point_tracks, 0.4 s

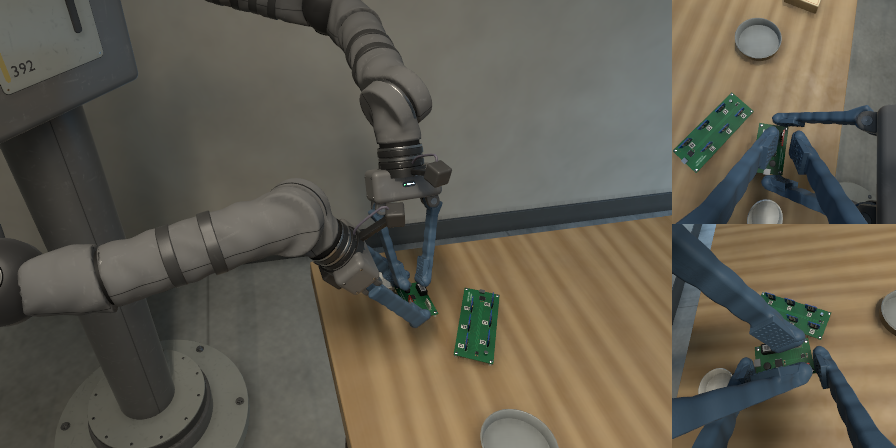R 107 109 798, 64 47 60, 25 61 -75, 68. L 111 78 765, 12 98 18, -97 15 -20, 14. Camera 1435, 0 -78 -63
0: (356.7, 261.1, 0.726)
1: (395.9, 275.0, 0.831)
2: (416.4, 316.8, 0.765)
10: (403.3, 195.2, 0.744)
11: (400.2, 278.6, 0.762)
12: (422.1, 274.6, 0.769)

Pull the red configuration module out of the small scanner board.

0: (356.8, 260.3, 0.724)
1: (397.1, 276.5, 0.826)
2: (415.4, 313.6, 0.767)
10: (403.1, 205.1, 0.747)
11: (400.5, 288.0, 0.765)
12: (422.3, 283.7, 0.772)
